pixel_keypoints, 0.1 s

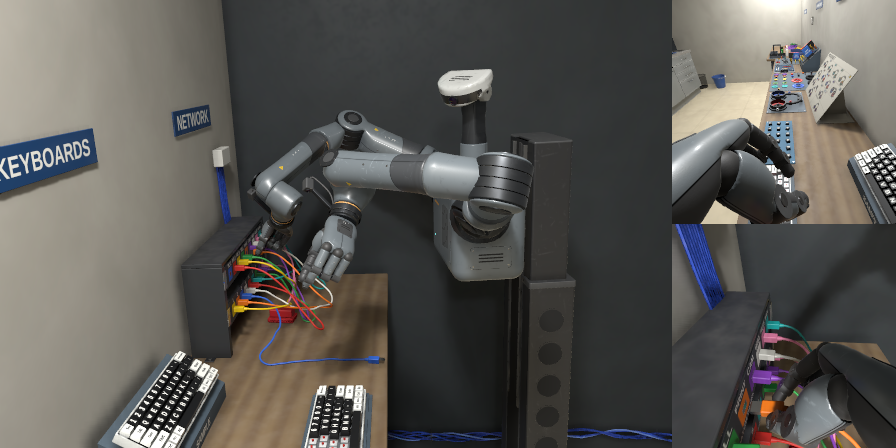R -204 72 1652, -51 80 30, 32 -15 93, 0, tips 20 36 124, 25 61 125, 6 44 75, -13 40 67. L -50 107 1142, -49 87 10, -21 -23 95, 9, tips 25 -29 124, 25 -65 124, 6 -43 75, -13 -40 67. Base. Camera 674, -5 -97 -25

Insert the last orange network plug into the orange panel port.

R445484502423539503426538498t502514495i499487496m500500500r500500500 L504501500t500500500i500499500r500500500 B500500500
